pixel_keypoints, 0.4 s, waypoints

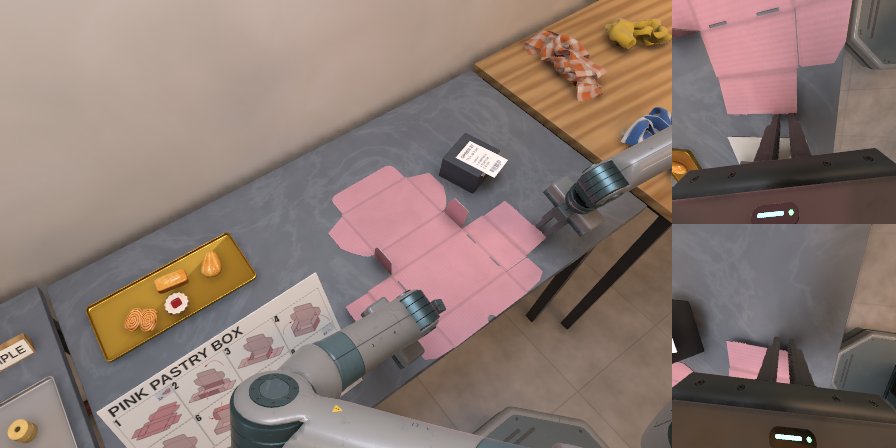R 527 10 1222, -5 36 93, 53 80 -28, 15. L 79 273 1058, -21 45 87, 58 77 -26, 15. Base. Camera 1057, -2 -56 -83

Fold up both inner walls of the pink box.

R726466453703487457711501458 L563640460550673465539653465 B500500500
